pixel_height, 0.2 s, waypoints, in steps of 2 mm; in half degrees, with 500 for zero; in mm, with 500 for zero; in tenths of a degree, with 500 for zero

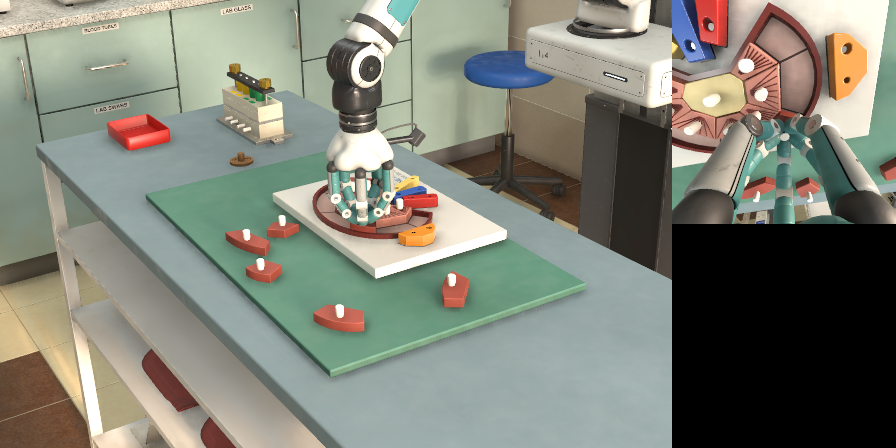R 14 682 1512, 1 100 -1, -60 0 -80, 8, tips 0 -12 146, 12 -4 145, 7 10 146, -7 10 146, -11 -4 145. Base. Camera 1586, -2 42 91, 100 4 0

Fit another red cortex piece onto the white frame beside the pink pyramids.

R361214451500500500492t500503498i494502497m497495497r503497498l506502496
